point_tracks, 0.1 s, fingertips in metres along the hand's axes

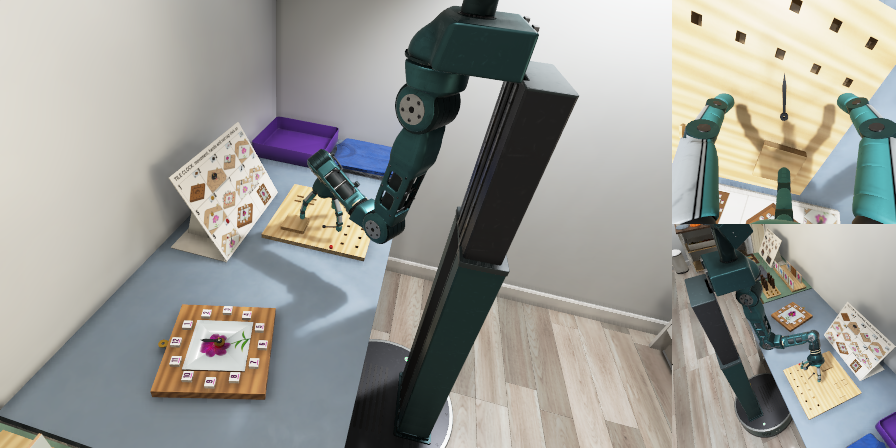R -36 -30 1352, -9 80 60, -40 52 -75, 134, tips 0 -74 157, 66 38 154, -66 38 154. Base. Camera 857, 9 -80 -60
0: (327.1, 183.9, 1.280)
1: (333.4, 203.1, 1.410)
2: (314.5, 226.2, 1.294)
3 thumb: (0.000, -0.074, 0.157)
4 index: (0.066, 0.038, 0.154)
5 middle: (-0.066, 0.038, 0.154)
base: (0.000, 0.000, 0.000)

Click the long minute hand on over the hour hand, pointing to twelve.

0: (327.1, 183.9, 1.280)
1: (334.2, 202.2, 1.415)
2: (313.6, 227.4, 1.289)
3 thumb: (0.000, -0.084, 0.153)
4 index: (0.073, 0.042, 0.152)
5 middle: (-0.073, 0.043, 0.152)
